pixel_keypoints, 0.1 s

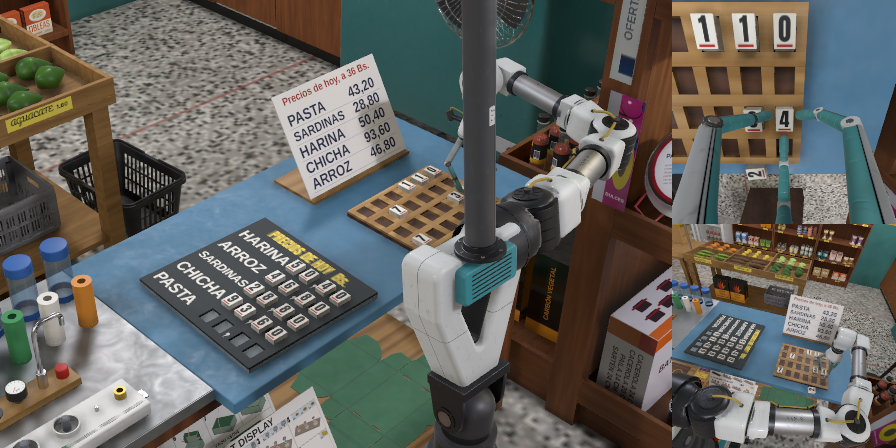R 337 -96 2503, 0 82 57, 96 -15 22, 41, tips 0 -27 199, 24 13 199, -24 14 200. Base. Camera 1383, 1 -82 -57

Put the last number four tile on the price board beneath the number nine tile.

R636383501622447502641442501i500500500m500500500 B500500500
